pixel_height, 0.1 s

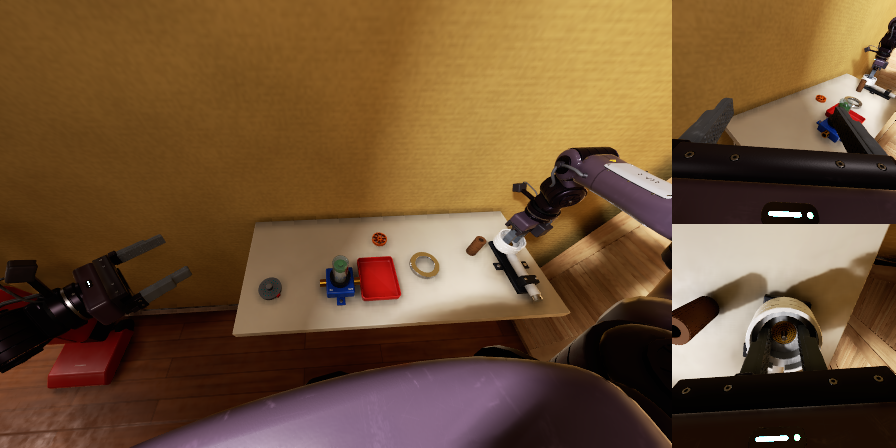R 545 584 408, 0 100 0, 95 0 33, 29. L -321 380 227, 65 17 74, 76 -8 -65, 110. Base. Camera 641, 0 78 63, 100 0 0

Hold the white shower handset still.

R510238059500500500501 L168255261 B500500500
